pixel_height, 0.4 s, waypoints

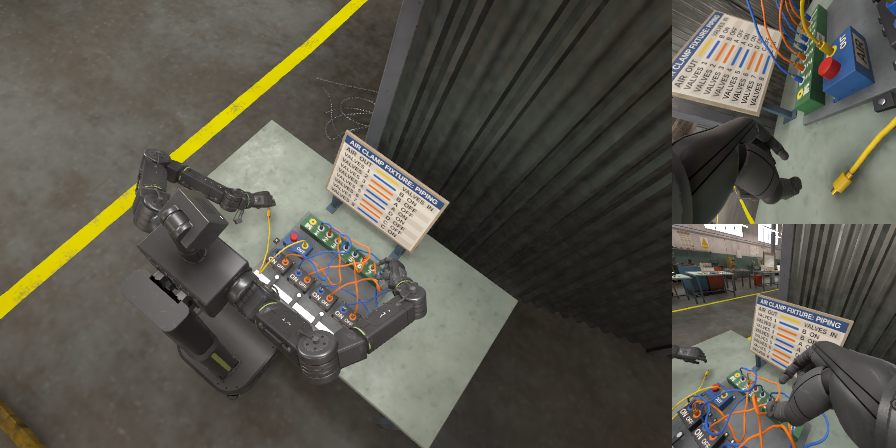R 246 1217 416, -53 82 23, 39 0 92, 14, tips 13 21 105, 13 58 105, 6 36 62, -8 33 56, -18 33 50. L -121 1560 793, 15 91 39, -98 18 -6, 14, tips 13 -21 104, 12 -58 105, 6 -36 63, -8 -34 56, -18 -33 50. Base. Camera 1652, 9 90 42, 100 -10 0

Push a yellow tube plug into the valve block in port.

R377269435500500500501t499499499i500499500m500500500r500500500l500500500 L268211032542493524500i500500500m499500500r500500499l500500499 B500500500
